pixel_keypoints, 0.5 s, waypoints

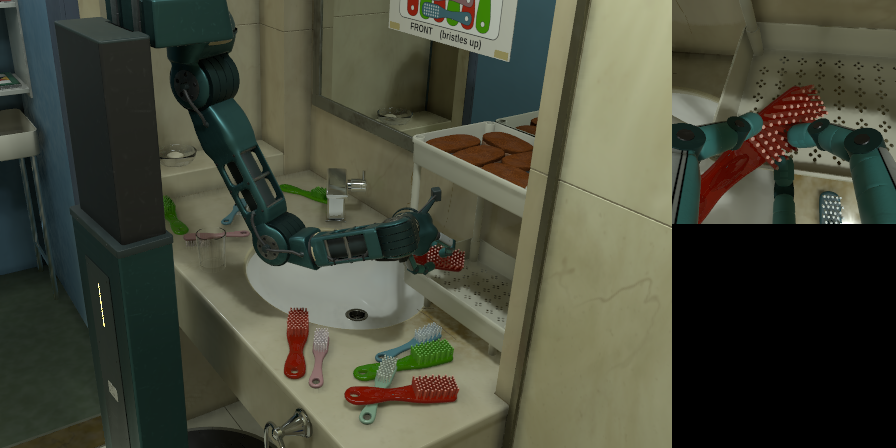R 213 62 1506, 53 39 75, 28 75 -59, 30, tips 0 -29 152, 11 6 147, -24 14 152. Base. Camera 855, 3 -90 -43

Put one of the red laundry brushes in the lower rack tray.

R620506514640530509650545513t500513496i499500499m516489493 B500500500
